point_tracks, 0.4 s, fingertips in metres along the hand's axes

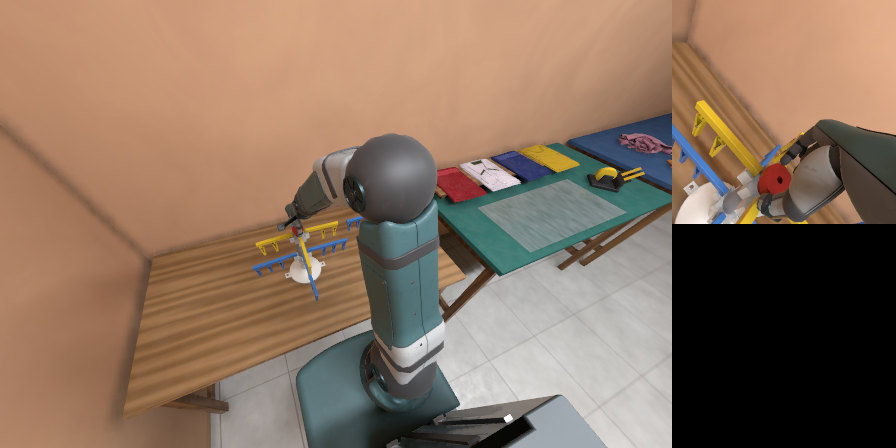R -140 14 796, 0 67 74, -49 -64 59, 29, tips 17 17 125, 15 78 125, 7 43 74. Base. Head -20 48. Camera 881, 0 -68 -74
0: (290.8, 201.7, 0.708)
1: (298.4, 231.4, 0.782)
2: (293.1, 222.5, 0.811)
3 thumb: (0.017, 0.017, 0.125)
4 index: (0.015, 0.078, 0.125)
5 middle: (0.007, 0.043, 0.074)
base: (0.000, 0.000, 0.000)
head: (-0.351, 0.830)

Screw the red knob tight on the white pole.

0: (291.9, 202.0, 0.707)
1: (299.5, 231.7, 0.781)
2: (294.1, 222.6, 0.810)
3 thumb: (0.016, 0.016, 0.124)
head: (-0.348, 0.830)
